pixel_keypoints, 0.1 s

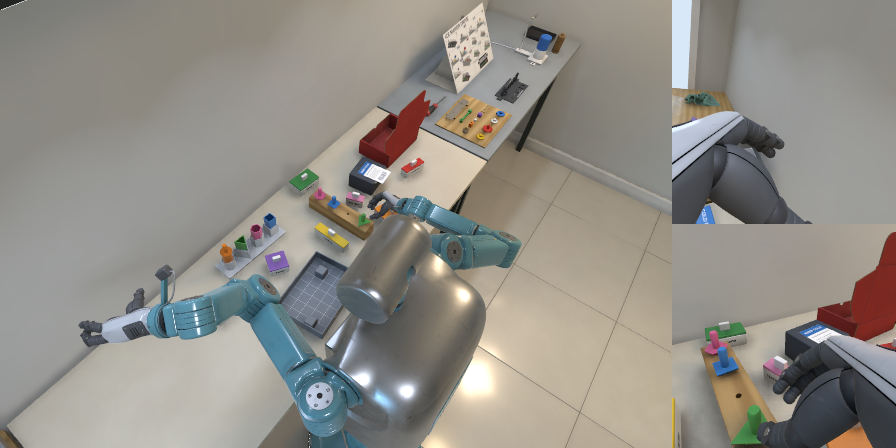R 131 -46 1629, -65 47 59, -2 -79 61, 32, tips 15 23 125, 22 70 125, 4 71 125. L -450 174 906, -59 -18 78, 73 -52 44, 96, tips 15 12 123, 21 -106 124, 4 -106 125. Base. Camera 1381, 3 -61 -79

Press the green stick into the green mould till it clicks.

R553461511529496509528475512t500501500i500500500m500500500 L292659500 B500500500
